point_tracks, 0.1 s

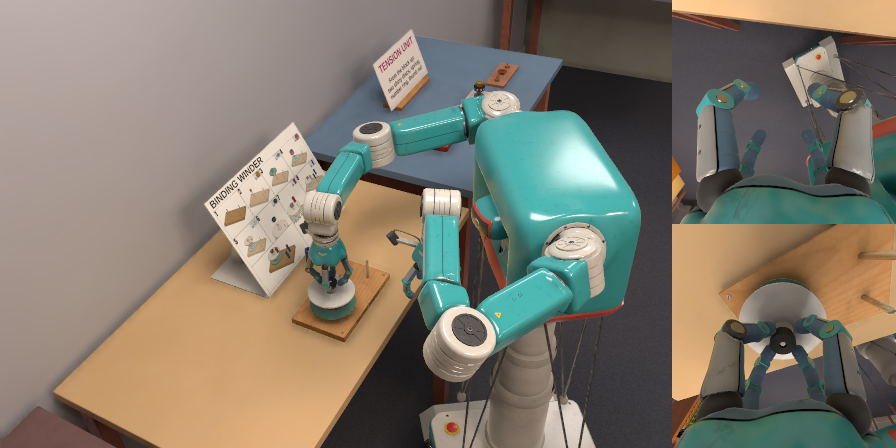R -13 132 1623, 7 78 63, 98 5 -18, 30, tips 0 -21 122, 23 0 123, 0 23 123, -22 0 123. L 192 132 1426, -1 76 65, -36 -61 71, 69, tips 0 41 123, 41 0 123, 0 -41 123, -41 0 123. Base. Camera 1216, -7 -78 -62
0: (325.1, 240.4, 1.547)
1: (318.9, 278.8, 1.627)
2: (340.0, 280.2, 1.618)
3: (0.000, -0.021, 0.122)
4: (0.023, 0.000, 0.123)
5: (0.000, 0.023, 0.123)
6: (-0.022, 0.000, 0.123)
10: (434.6, 243.8, 1.348)
11: (419.0, 272.9, 1.457)
12: (439.0, 302.2, 1.394)
13: (0.000, 0.041, 0.123)
14: (0.041, 0.000, 0.123)
15: (0.000, -0.041, 0.123)
16: (-0.041, 0.000, 0.123)
base: (0.000, 0.000, 0.000)

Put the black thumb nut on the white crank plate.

0: (325.3, 240.5, 1.548)
1: (319.0, 282.5, 1.618)
2: (339.7, 276.8, 1.628)
5: (0.000, 0.022, 0.123)
6: (-0.020, 0.000, 0.123)
10: (434.7, 243.7, 1.348)
11: (419.0, 272.8, 1.458)
12: (439.1, 302.3, 1.394)
13: (0.000, 0.042, 0.123)
15: (0.000, -0.042, 0.123)
